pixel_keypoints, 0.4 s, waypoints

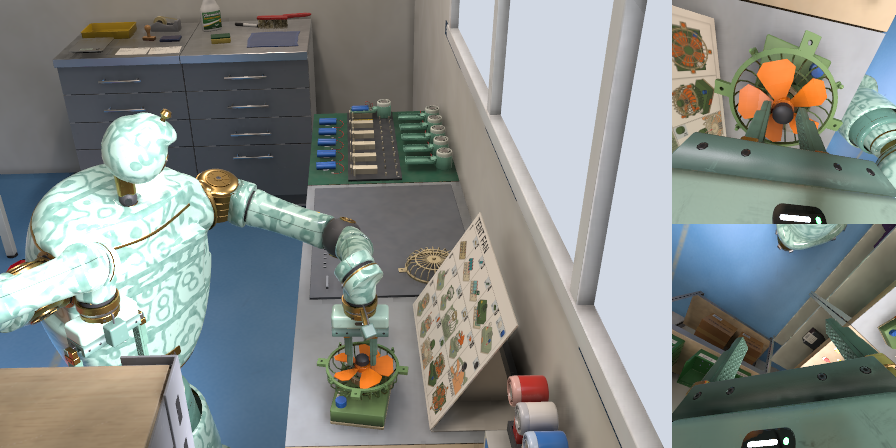R -378 247 1261, 3 86 50, 63 -41 66, 110. L 52 273 1509, 4 86 50, -100 1 8, 36. Base. Camera 1113, -3 -86 -50

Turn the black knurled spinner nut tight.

R265630500 L523627500514705489536689509 B500500500
